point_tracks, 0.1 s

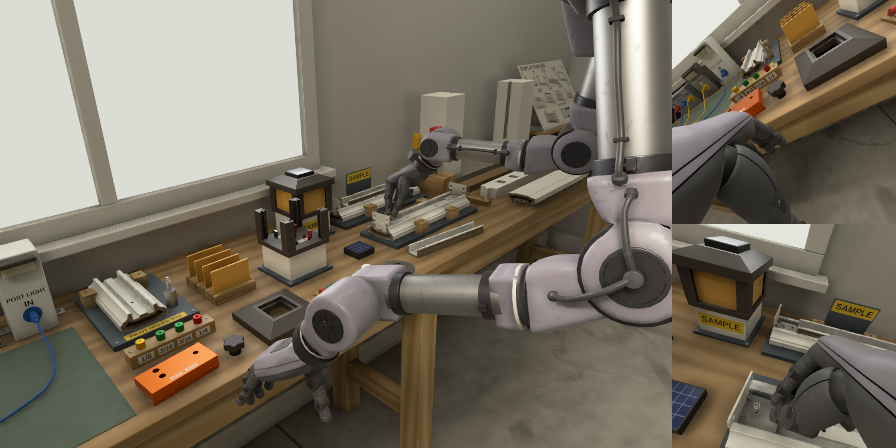R 151 -35 1271, -22 97 9, -57 -21 80, 0, tips 15 39 125, 21 52 126, 5 55 126, -12 41 60, -27 39 55. L -65 269 726, 4 93 37, 85 17 -50, 96, tips 15 12 123, 26 -105 124, 5 -106 125, -16 -106 122, -40 -102 103. Base. Camera 1264, -4 -93 -37
0: (402.1, 165.9, 1.260)
1: (394.0, 210.7, 1.263)
2: (389.1, 209.3, 1.279)
3: (0.015, 0.039, 0.125)
4: (0.021, 0.052, 0.126)
5: (0.005, 0.055, 0.126)
6: (-0.012, 0.041, 0.060)
7: (-0.027, 0.039, 0.055)
10: (286.5, 333.1, 0.681)
11: (324.2, 413.4, 0.697)
12: (263.1, 386.2, 0.755)
13: (0.015, 0.012, 0.123)
14: (0.026, -0.105, 0.124)
15: (0.005, -0.106, 0.125)
16: (-0.016, -0.106, 0.122)
17: (-0.040, -0.102, 0.103)
base: (0.000, 0.000, 0.000)

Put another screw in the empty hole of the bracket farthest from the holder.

0: (401.6, 167.1, 1.260)
1: (393.5, 211.9, 1.263)
2: (388.5, 210.5, 1.279)
3: (0.015, 0.045, 0.123)
4: (0.021, 0.050, 0.125)
5: (0.005, 0.050, 0.124)
10: (286.8, 333.1, 0.681)
11: (324.5, 413.3, 0.697)
12: (263.4, 386.1, 0.755)
